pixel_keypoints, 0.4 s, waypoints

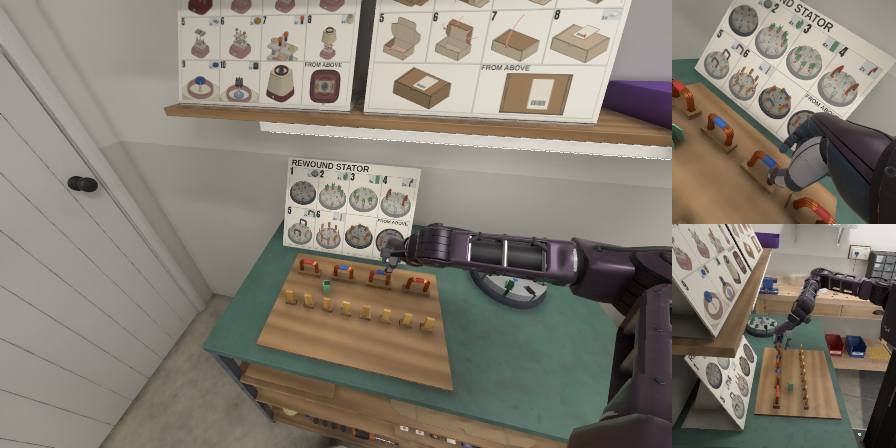R 129 108 584, -23 74 63, 4 -64 77, 13, tips 13 21 104, 12 58 106, 5 36 62, -8 34 55, -18 33 50. Base. Head -7 39. Camera 1422, 0 -77 -63

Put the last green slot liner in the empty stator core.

R505525502489576507490564496t499500500i500500500m500500500r500500500l500500499 B500500500 E501501
